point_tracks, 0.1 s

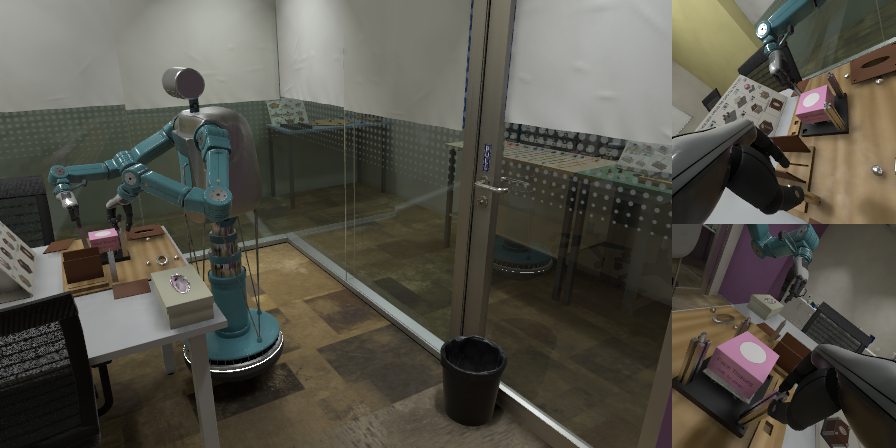R -1020 2 1910, 19 94 26, 48 14 -87, 3, tips 15 35 124, 16 61 125, 6 45 63. L -750 11 1688, 1 94 34, 96 8 -26, 17, tips 15 -24 124, 15 -70 125, 7 -44 74. Base. Camera 1517, -2 -94 -34
0: (67.7, 194.5, 1.878)
1: (78.0, 223.1, 1.920)
2: (78.1, 224.0, 1.900)
3: (0.015, 0.035, 0.124)
4: (0.016, 0.061, 0.125)
5: (0.006, 0.045, 0.063)
10: (115.5, 193.3, 1.647)
11: (125.7, 226.7, 1.683)
12: (116.7, 225.8, 1.692)
13: (0.015, -0.024, 0.124)
14: (0.015, -0.070, 0.125)
15: (0.007, -0.044, 0.074)
base: (0.000, 0.000, 0.000)

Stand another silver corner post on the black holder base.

0: (68.0, 195.3, 1.878)
1: (78.2, 224.0, 1.919)
2: (78.3, 224.7, 1.901)
3: (0.017, 0.053, 0.118)
4: (0.018, 0.044, 0.119)
5: (0.006, 0.045, 0.062)
10: (115.5, 193.3, 1.647)
11: (125.7, 226.7, 1.683)
12: (116.7, 225.8, 1.693)
13: (0.015, -0.025, 0.124)
14: (0.015, -0.069, 0.125)
